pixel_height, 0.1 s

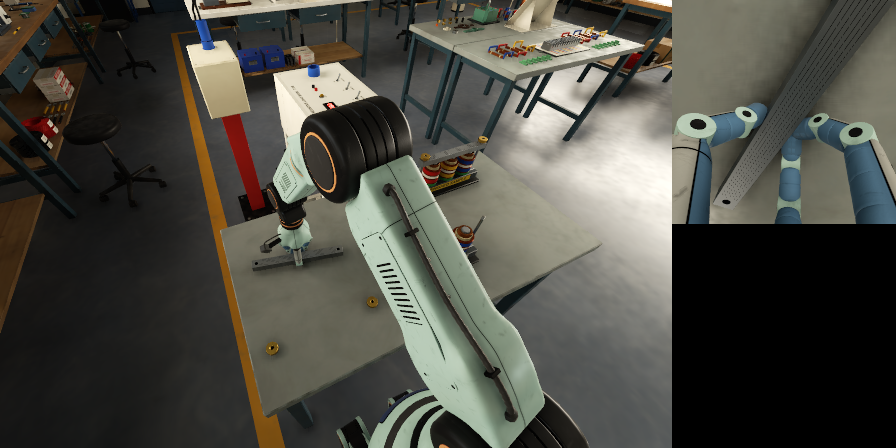R -113 695 470, 0 100 -2, -22 2 98, 17, tips 0 -24 146, 6 11 141, -6 11 141. Base. Camera 709, 0 76 65, 100 0 0

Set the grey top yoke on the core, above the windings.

R297253022501500500485t500534480i488476486m511477487
